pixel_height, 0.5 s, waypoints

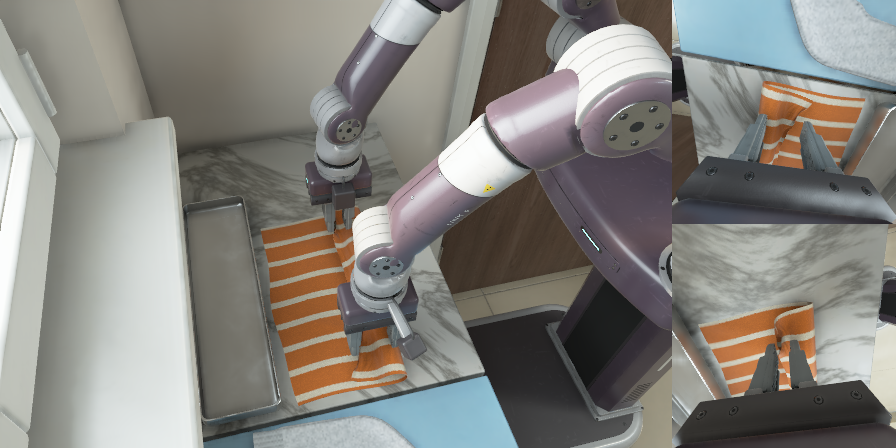R 5 721 611, 0 100 0, 98 0 22, 19. L 54 720 389, 0 100 0, -97 0 -23, 48. Base. Camera 771, 0 77 64, 100 0 0

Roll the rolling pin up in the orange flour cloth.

R356228049495500523555 L386320049494500523527 B500500500
